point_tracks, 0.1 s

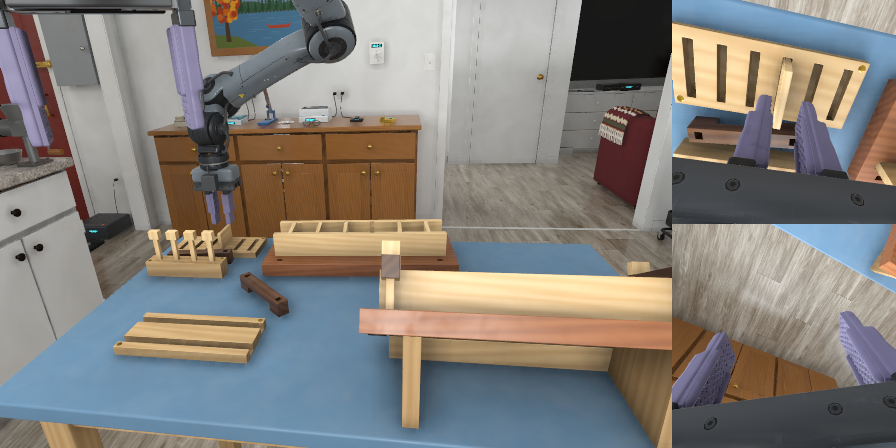R -162 -79 317, 5 93 37, 89 -21 41, 94. L -266 -15 992, 5 93 37, 99 0 -15, 24. Base. Camera 1263, -5 -93 -37
0: (76.7, -70.9, 0.273)
1: (30.4, 126.8, 0.294)
2: (197.4, 110.7, 0.341)
10: (214.0, 167.0, 0.949)
11: (230.8, 216.8, 0.989)
12: (213.2, 216.7, 0.996)
base: (0.000, 0.000, 0.000)

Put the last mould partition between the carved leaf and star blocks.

0: (76.9, -70.7, 0.273)
1: (30.6, 127.0, 0.293)
2: (197.6, 110.8, 0.341)
10: (213.2, 167.9, 0.949)
11: (230.0, 217.7, 0.989)
12: (212.4, 217.6, 0.996)
